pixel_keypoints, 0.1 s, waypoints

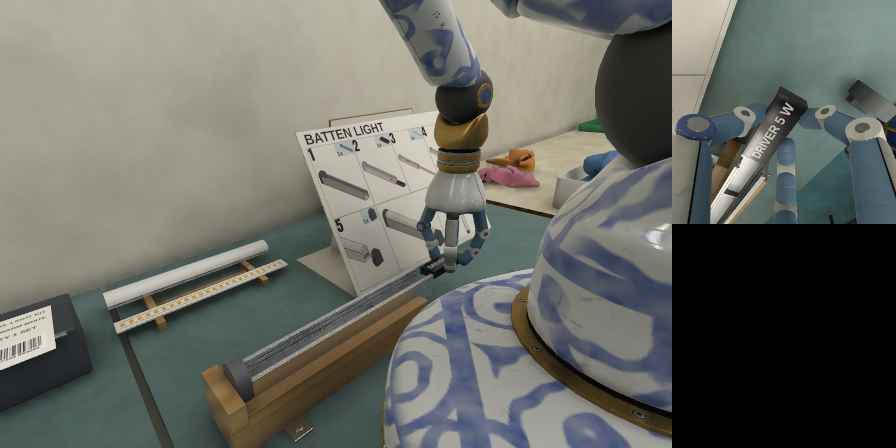R 187 56 582, 5 92 38, 64 26 -72, 31, tips 0 -27 147, 17 13 145, -18 13 145. Base. Camera 351, -5 -92 -38

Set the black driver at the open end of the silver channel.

R620451491602549488621562507t500508497i496494498m503495498 B500500500
